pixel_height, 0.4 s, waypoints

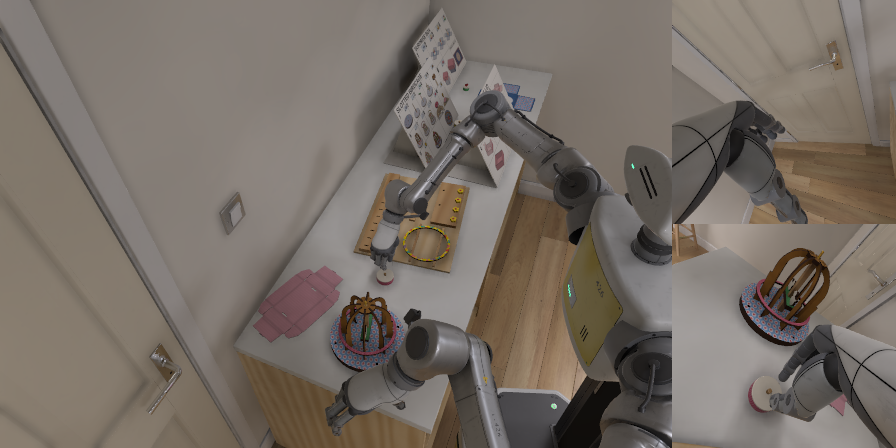R 73 1233 988, 1 100 3, -55 3 -83, 10, tips 15 32 135, 17 69 136, 7 47 80, -11 44 71. L -7 895 378, 0 100 0, 98 0 21, 104, tips 9 10 133, 25 -112 135, 6 -113 135, -11 -113 131. Base. Camera 1310, -5 73 69, 100 7 0

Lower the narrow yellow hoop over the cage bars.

R422254056497471500499t500500499i500500499m500500500r500500500 L366407414 B500500500
